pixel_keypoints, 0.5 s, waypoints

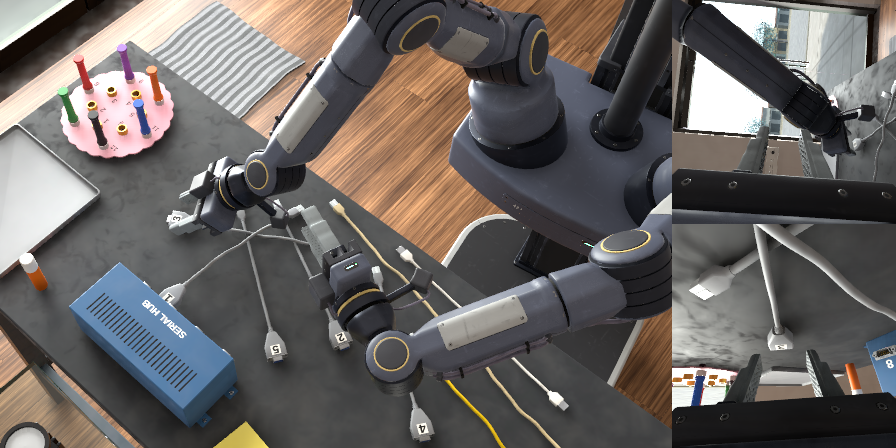R -246 -18 1395, -71 26 65, -17 83 -52, 50. L -32 2 1158, -47 -76 46, -2 53 85, 34. Camera 2070, 2 -53 -85

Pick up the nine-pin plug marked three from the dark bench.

R395449501354455501343508501 L518605500476515500476483500
